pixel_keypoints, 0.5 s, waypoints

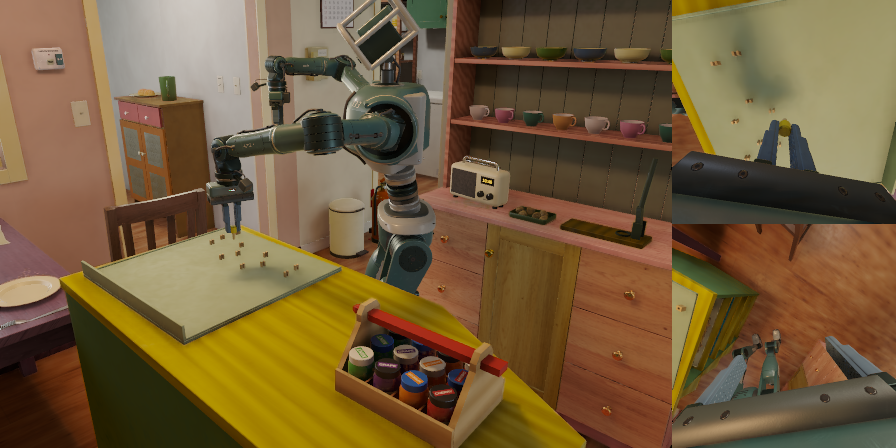R -209 -364 1939, 1 94 34, 2 -34 94, 110. L -270 8 1389, 0 94 34, -90 15 -40, 15. Base. Camera 624, -1 -94 -34

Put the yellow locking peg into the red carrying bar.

R441300500 L417452368416528370426524372 B500500500
